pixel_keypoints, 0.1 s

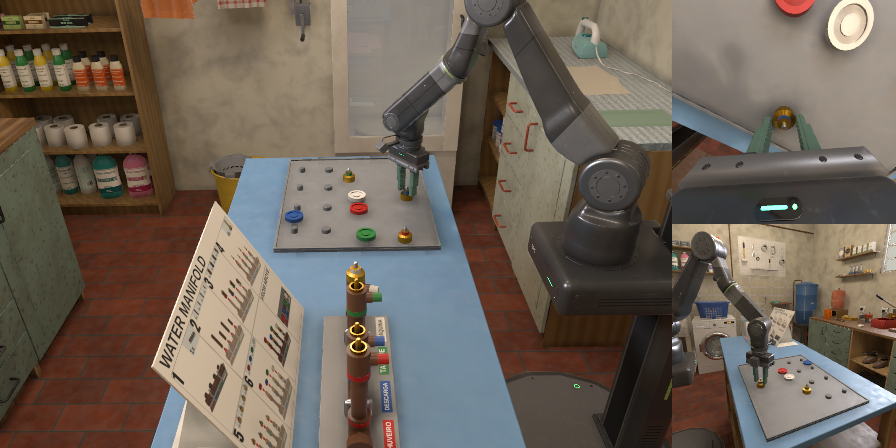R 192 -97 1586, 3 85 52, -60 -40 69, 34. Base. Camera 791, -3 -85 -52

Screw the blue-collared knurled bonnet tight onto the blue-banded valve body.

R571385500572448507567443493 B500500500
